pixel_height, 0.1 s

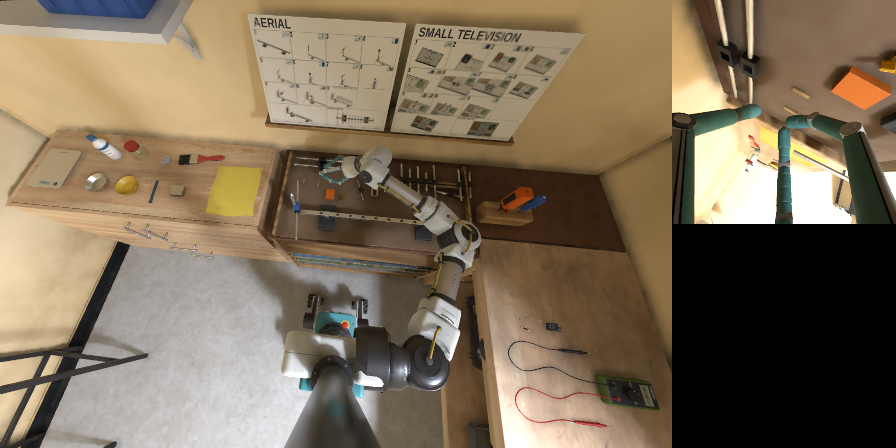R -58 843 558, -70 68 25, -26 8 -96, 24, tips 0 -38 200, 7 4 199, -7 5 199. Base. Camera 933, 0 93 36, 100 0 0

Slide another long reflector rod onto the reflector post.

R327169049491506507500i500500500m500500500 B500500500
